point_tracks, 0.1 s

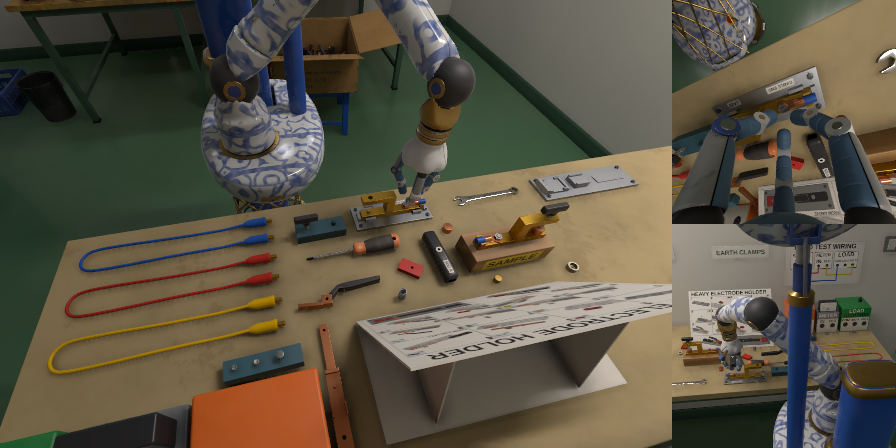R 166 -69 714, -8 63 77, 77 53 -36, 18, tips 0 -17 147, 15 9 146, -15 8 147. Base. Camera 583, 1 -62 -78
0: (425.6, 148.1, 0.621)
1: (402.3, 187.7, 0.721)
2: (416.9, 196.3, 0.707)
3: (0.000, -0.017, 0.147)
4: (0.015, 0.009, 0.146)
5: (-0.015, 0.008, 0.147)
base: (0.000, 0.000, 0.000)

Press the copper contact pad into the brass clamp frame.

0: (437.7, 145.9, 0.602)
1: (409.7, 185.0, 0.705)
2: (432.0, 198.0, 0.684)
3: (0.000, -0.027, 0.147)
4: (0.023, 0.013, 0.147)
5: (-0.023, 0.013, 0.147)
